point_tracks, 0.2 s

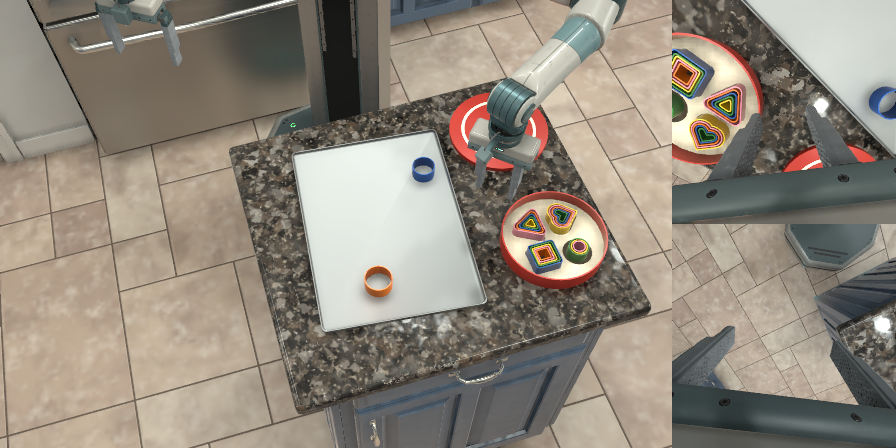R -406 -371 1738, 6 53 85, 94 25 -22, 128. L 333 -79 1673, 6 54 84, -88 -37 30, 59. Base. Camera 1481, -6 -53 -84
0: (131.8, 9.2, 1.637)
1: (116.6, 44.3, 1.755)
2: (177.6, 58.3, 1.722)
10: (501.6, 149.5, 1.572)
11: (477.4, 178.4, 1.685)
12: (513.0, 192.0, 1.661)
base: (0.000, 0.000, 0.000)

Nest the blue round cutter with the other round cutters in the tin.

0: (131.7, 9.1, 1.637)
1: (116.6, 44.3, 1.755)
2: (177.6, 58.3, 1.722)
10: (469.3, 133.9, 1.598)
11: (447.1, 162.9, 1.711)
12: (481.7, 176.3, 1.688)
